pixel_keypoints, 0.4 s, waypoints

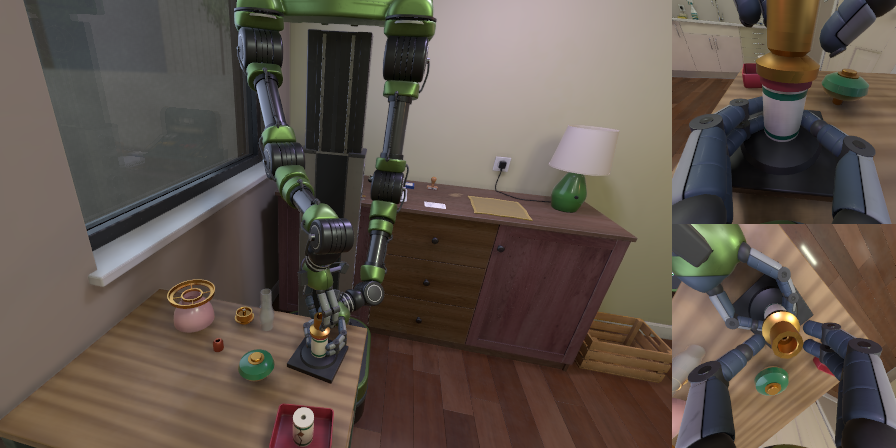R -39 228 795, 5 96 26, 58 18 -79, 42, tips 0 -30 145, 12 29 147, -12 29 146. L -42 306 831, -33 48 -81, -95 -16 28, 33, tips 0 24 144, 12 -26 146, -12 -26 146. Base. Camera 1420, 6 -91 -41

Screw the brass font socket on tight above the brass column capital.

R473579474469643470495639526t500499500i500501500m500501500 L498632504476680504489686510t500478492i500519494m500518495 B500500500
